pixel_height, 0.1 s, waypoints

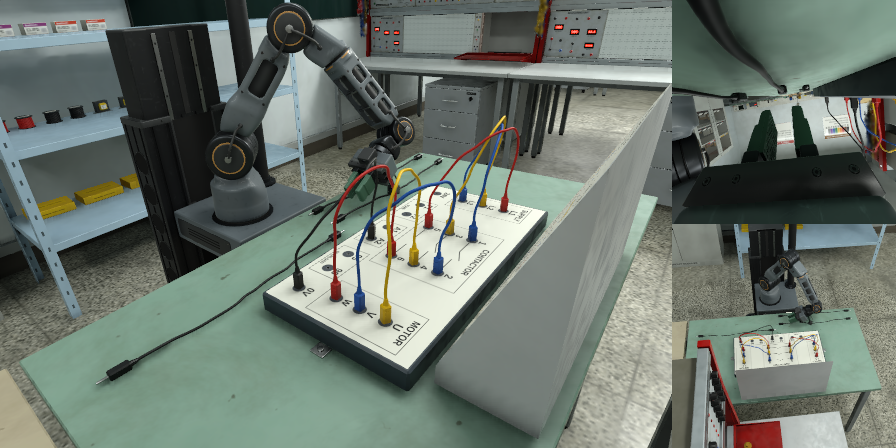R 27 380 889, -55 50 -67, 77 0 -64, 22. Base. Camera 431, -2 46 89, 100 5 0

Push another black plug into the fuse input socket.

R343200044500501500500 B500500500
